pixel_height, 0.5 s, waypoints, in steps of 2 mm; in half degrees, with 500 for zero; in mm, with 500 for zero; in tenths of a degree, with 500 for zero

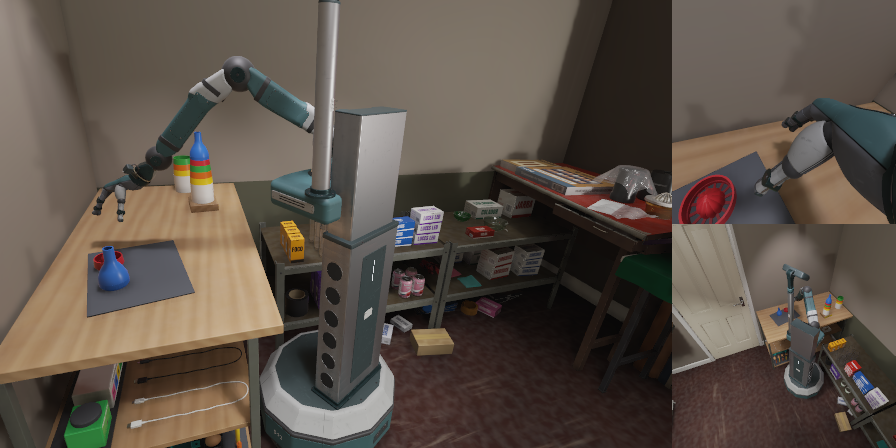R -679 477 1081, -21 87 -46, -91 0 41, 92, tips 15 -8 124, 21 97 127, 4 101 126. Base. Camera 1403, 2 40 92, 100 -6 0

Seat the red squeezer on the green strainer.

R106243438500482500501t500500500i500504498m500500500 B500500500
